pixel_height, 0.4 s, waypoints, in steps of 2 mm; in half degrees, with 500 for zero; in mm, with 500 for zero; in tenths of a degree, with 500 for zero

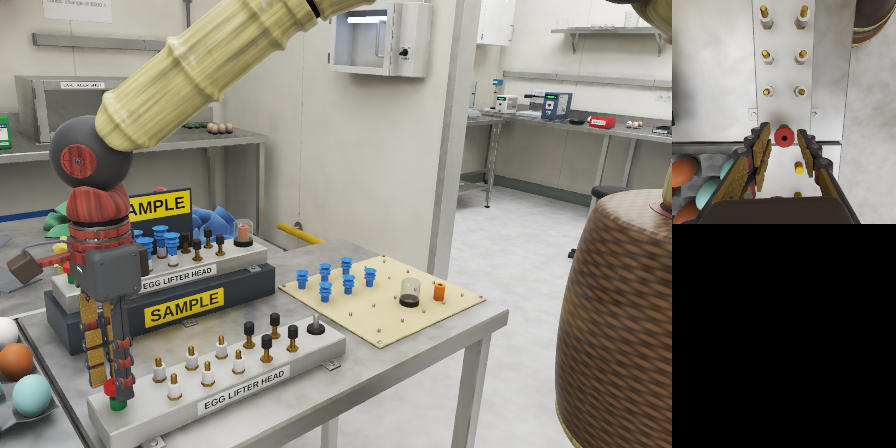R -256 390 557, 1 100 0, 69 -1 -73, 39. Base. Camera 1319, 1 31 95, 100 -5 0

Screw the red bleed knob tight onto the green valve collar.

R115375465499396500500 B500500500
